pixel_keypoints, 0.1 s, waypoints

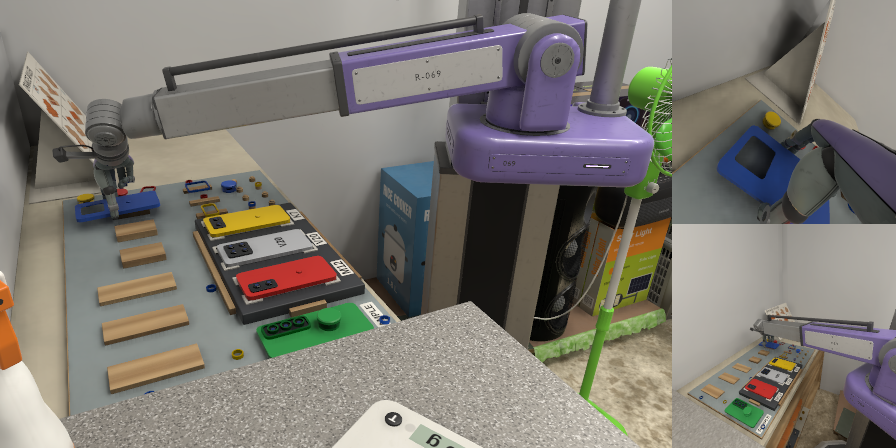R -467 -43 1161, 0 89 45, -41 -41 81, 75, tips 15 2 122, 24 92 122, 6 91 123, -8 29 72, -17 30 63. Base. Camera 526, 0 -89 -45

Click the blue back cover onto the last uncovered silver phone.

R272367480284462485280441476t501515500i500493502m500493500r500499495l501499497 B500500500
